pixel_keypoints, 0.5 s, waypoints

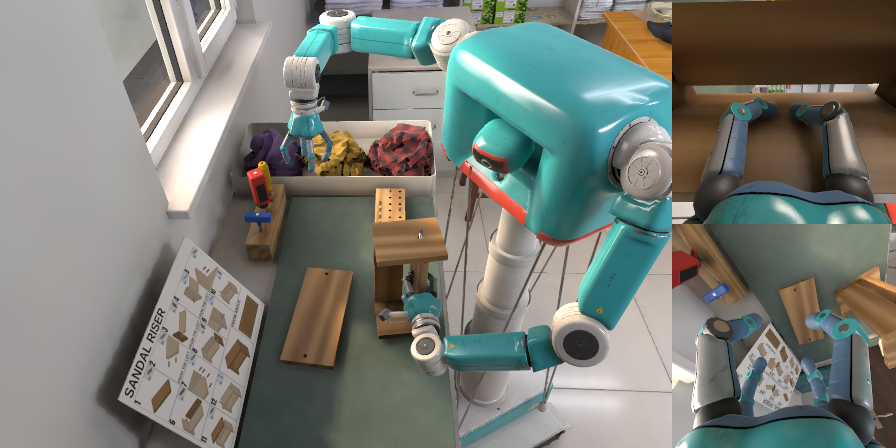R -68 -155 1239, 3 81 58, 24 56 -79, 65, tips 0 -39 123, 39 0 123, 0 39 123, -40 0 123. L 195 129 1222, 0 -67 74, -74 -49 -45, 19, tips 0 18 121, 19 0 122, 0 -14 122, -13 0 122. Base. Camera 1090, -7 -73 -68

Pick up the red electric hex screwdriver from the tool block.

R431338597431392587440413587t500500500i500500500m500500500r501500500 L587641502577578506584585500t500470478i459499464m500540460r539500459 B500500500
